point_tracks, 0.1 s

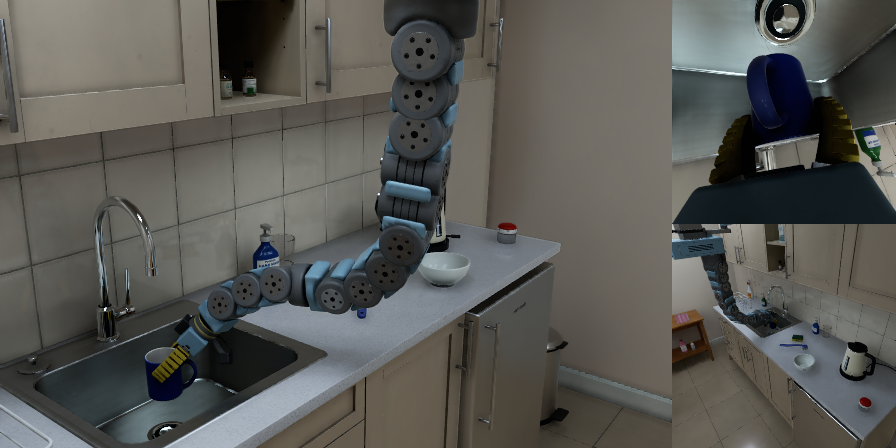R -385 320 1561, -70 67 25, -7 28 -96, 74. Base. Camera 1636, 0 -96 -28
0: (197.9, 332.1, 1.531)
1: (169.2, 356.2, 1.606)
2: (156.3, 376.3, 1.516)
base: (0.000, 0.000, 0.000)

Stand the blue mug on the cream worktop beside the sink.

0: (203.2, 312.9, 1.547)
1: (175.5, 337.4, 1.622)
2: (162.1, 354.0, 1.541)
